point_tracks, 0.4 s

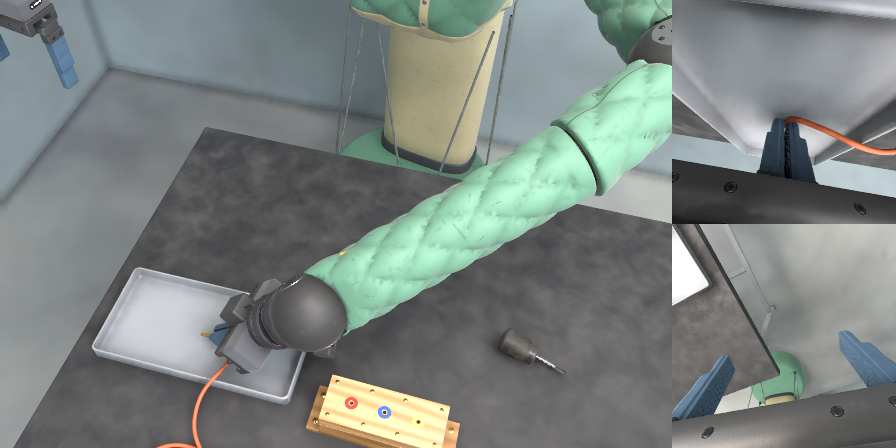R -399 -211 872, 1 62 79, -89 -36 29, 110. L -157 152 906, -61 25 75, -40 72 -56, 3. Camera 824, -1 -62 -79
0: (-5.6, -19.9, 0.777)
1: (70.1, 77.2, 0.853)
2: (-4.3, 48.6, 0.891)
10: (267.1, 321.9, 0.815)
11: (216.4, 340.7, 0.899)
12: (224.6, 327.2, 0.912)

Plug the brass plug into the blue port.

0: (-5.4, -19.6, 0.777)
1: (70.2, 77.5, 0.853)
2: (-4.2, 48.9, 0.890)
10: (264.9, 310.6, 0.793)
11: (213.6, 330.2, 0.878)
12: (221.2, 318.0, 0.889)
